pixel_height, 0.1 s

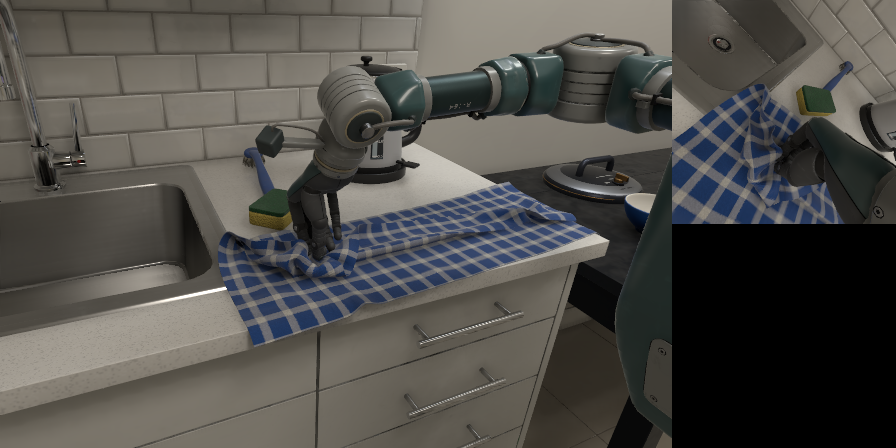R -19 330 584, 12 98 -18, -53 22 82, 0, tips 14 40 125, 20 52 126, 5 45 125, -13 47 122, -27 49 109. Camera 354, 2 44 90, 100 -3 0

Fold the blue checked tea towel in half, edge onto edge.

R313244032500500500501t503519493i499488496m500497498r500501500l500500500
